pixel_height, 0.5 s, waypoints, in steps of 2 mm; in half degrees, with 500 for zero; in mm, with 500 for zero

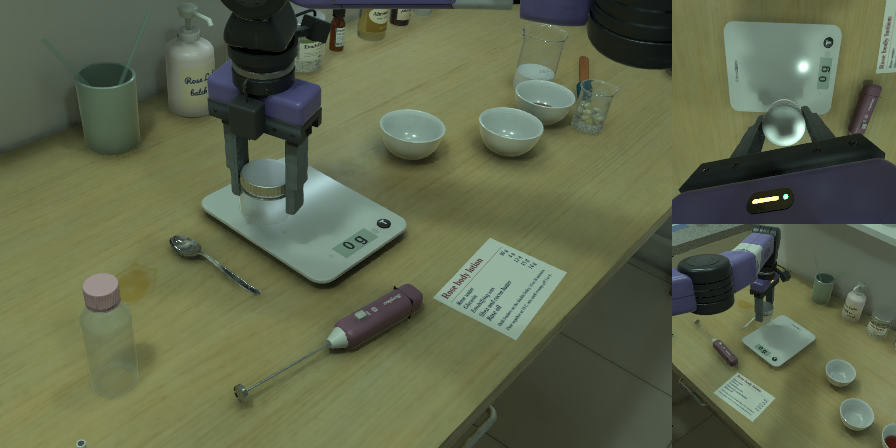R -43 495 711, 4 100 7, 90 0 -44, 59. Camera 1335, 4 60 80, 100 -7 0

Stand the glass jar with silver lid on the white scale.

R293175409501500500490
